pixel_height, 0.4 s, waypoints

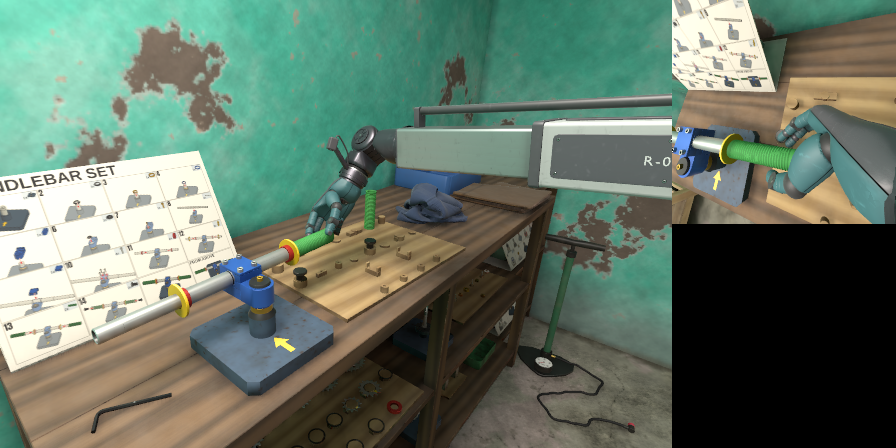R -27 312 750, -14 51 -85, -59 64 49, 44, tips 15 18 122, 24 77 123, 6 77 123, -8 29 73, -18 31 66. Base. Camera 433, 1 36 93, 100 -2 0

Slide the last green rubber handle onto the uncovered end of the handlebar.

R322221139500500500499t500500500i500500500m500500500r499502505l500501504 B500500500
